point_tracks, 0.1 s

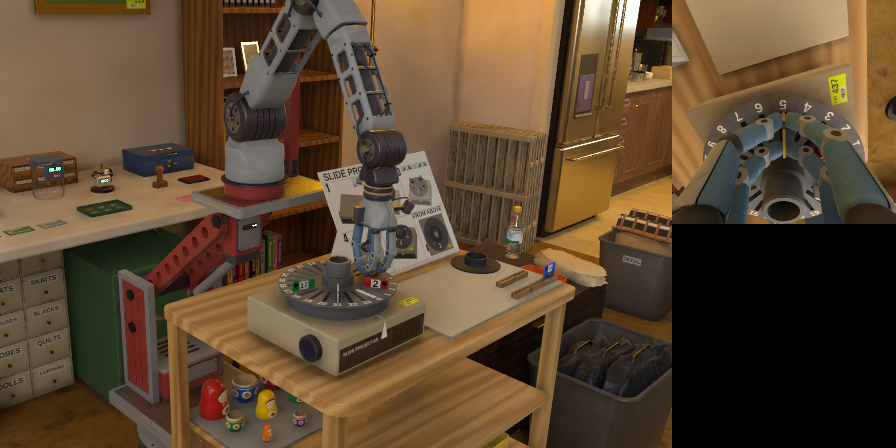R 76 88 1539, -6 95 30, 51 28 -81, 0, tips 18 -7 147, 18 7 147, -18 7 146, -18 -7 146. Base. Camera 1542, 3 -95 -31
0: (375.4, 210.4, 1.503)
1: (368.4, 263.5, 1.547)
2: (373.6, 266.7, 1.531)
3: (0.018, -0.007, 0.147)
4: (0.018, 0.007, 0.147)
5: (-0.018, 0.007, 0.146)
6: (-0.018, -0.007, 0.146)
base: (0.000, 0.000, 0.000)

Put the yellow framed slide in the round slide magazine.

0: (374.0, 213.3, 1.504)
1: (367.9, 266.2, 1.548)
2: (373.3, 269.5, 1.532)
3: (0.018, 0.005, 0.141)
4: (0.018, -0.011, 0.139)
5: (-0.018, -0.009, 0.138)
6: (-0.018, 0.009, 0.139)
